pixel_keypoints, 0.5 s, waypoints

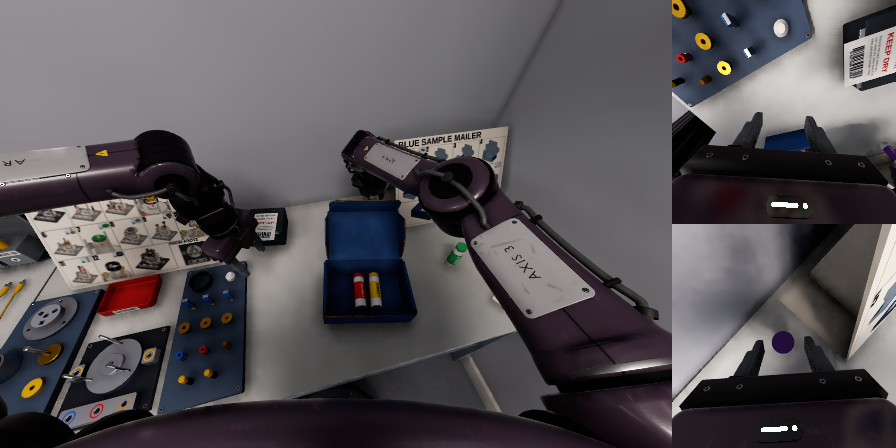R 131 -106 804, 23 28 93, 87 37 -32, 57. L -202 85 540, 17 65 74, 32 -75 58, 60. Base. Head 0 49. Camera 625, 0 -66 -76

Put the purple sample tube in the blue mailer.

R532434522526452517543461522 L389504500 B500500500 E500500
